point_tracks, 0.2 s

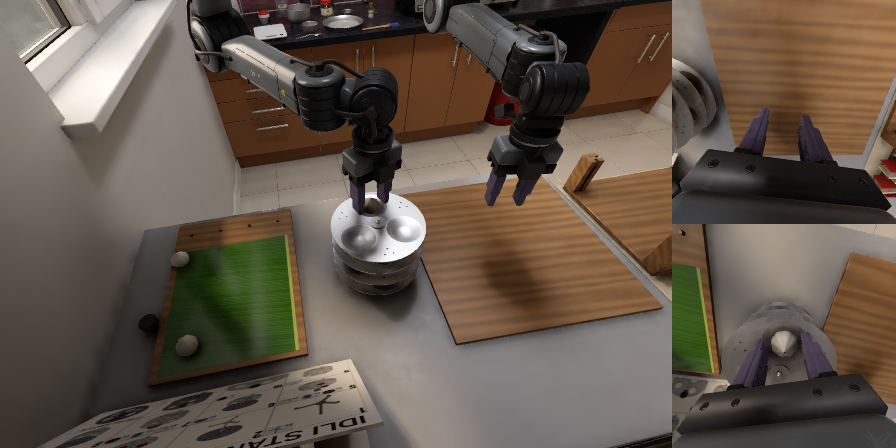R 68 -46 632, 6 67 74, 86 -40 31, 47. L 323 -52 617, 6 67 74, 100 -1 -7, 42. Base. Camera 587, -5 -68 -74
0: (371.4, 147.7, 0.544)
1: (355.2, 206.2, 0.622)
2: (383.7, 193.0, 0.642)
10: (527.5, 142.0, 0.529)
11: (520.4, 195.5, 0.615)
12: (486.9, 196.1, 0.619)
base: (0.000, 0.000, 0.000)

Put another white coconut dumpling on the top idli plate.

0: (371.6, 140.6, 0.534)
1: (355.2, 200.9, 0.612)
2: (384.1, 187.7, 0.632)
10: (527.6, 142.1, 0.529)
11: (520.3, 195.6, 0.615)
12: (486.9, 196.1, 0.619)
